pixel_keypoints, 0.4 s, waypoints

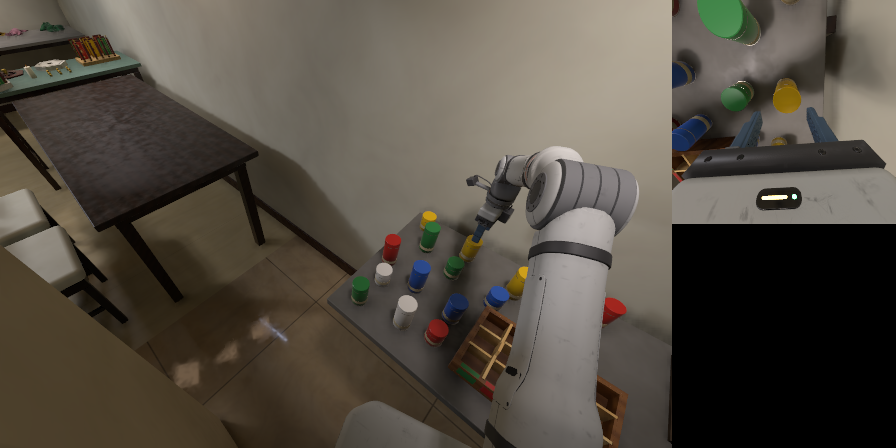R 446 25 878, 0 71 71, 71 -50 50, 64. Base. Camera 773, 0 -71 -71

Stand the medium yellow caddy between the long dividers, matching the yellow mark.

R654472529633526527645504527 B500500500
